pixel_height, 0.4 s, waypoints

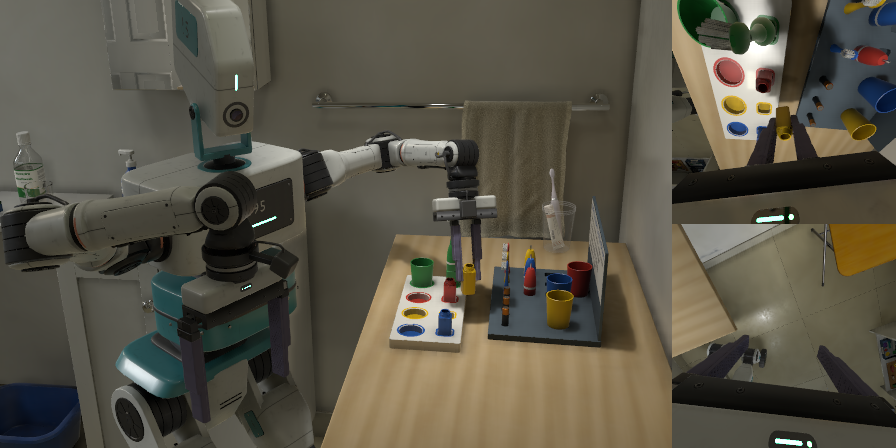R -143 566 915, 0 100 0, -67 0 -74, 128. L 256 711 1568, 2 94 -35, 100 0 8, 26. Base. Camera 816, -1 35 94, 100 4 0

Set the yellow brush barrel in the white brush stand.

R241387250 L448290077493530499494 B500500500
